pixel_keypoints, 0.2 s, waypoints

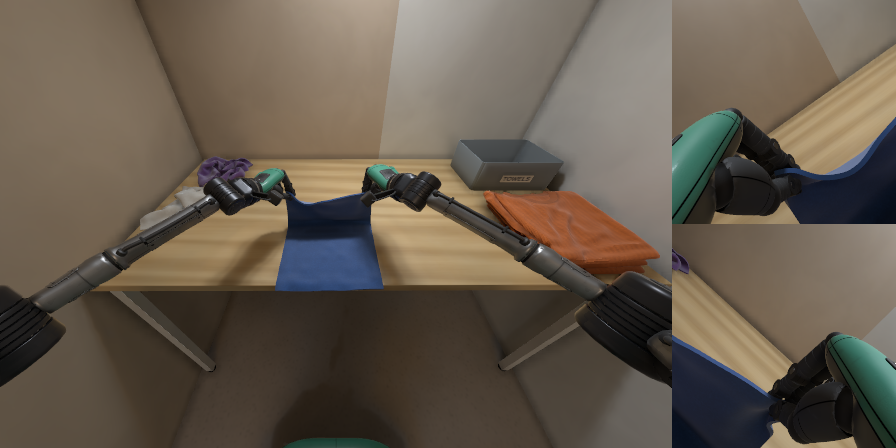R 92 -93 656, -17 33 93, -29 -92 27, 0, tips 16 43 123, 22 51 126, 5 47 125, -13 47 122, -28 49 109. L -138 -85 662, 28 34 90, -22 93 -29, 0, tips 17 -42 125, 23 -54 127, 6 -50 126, -13 -47 122, -28 -49 110. Base. Head 0 34. Camera 507, 0 -75 -66

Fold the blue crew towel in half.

R547432470532468475530459475t506538476i495473486m500489493l500501500 L429436474451472478453462478t504457473i495529485m500512492r500500500l500499500 B500500500 E500500
